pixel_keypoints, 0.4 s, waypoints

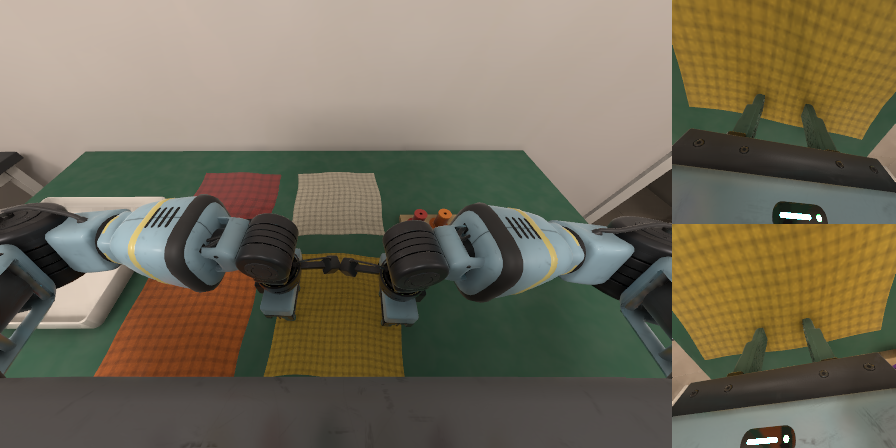R 102 169 458, 0 62 79, 4 -79 62, 48. L -90 160 465, 0 62 79, -5 79 -62, 50. Base. Head 0 52. Camera 478, 0 -62 -79

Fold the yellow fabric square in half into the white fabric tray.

R561590495550651497547601497 L444580495453643497459592497 B500500500
